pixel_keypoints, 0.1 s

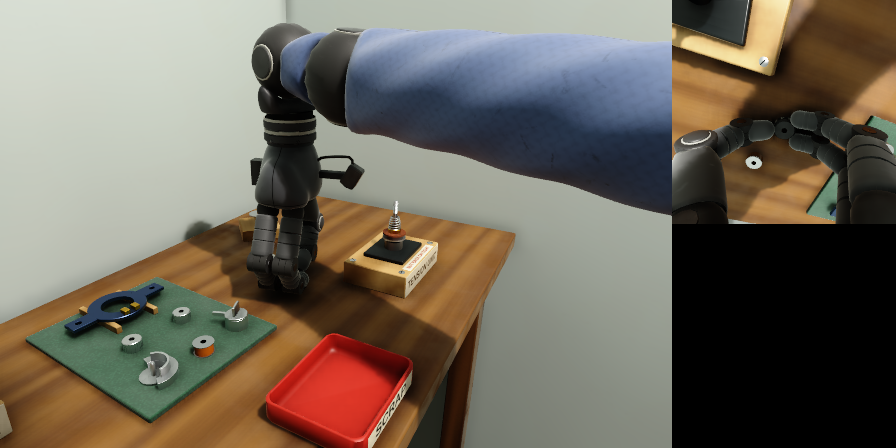R -54 69 598, -1 93 37, -28 35 -89, 18, tips 0 -23 159, 15 17 160, -15 17 160. Base. Camera 289, 1 -93 -37

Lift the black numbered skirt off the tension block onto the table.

R456451502461577492454589514t500502499i500497499m500498499 B500500500
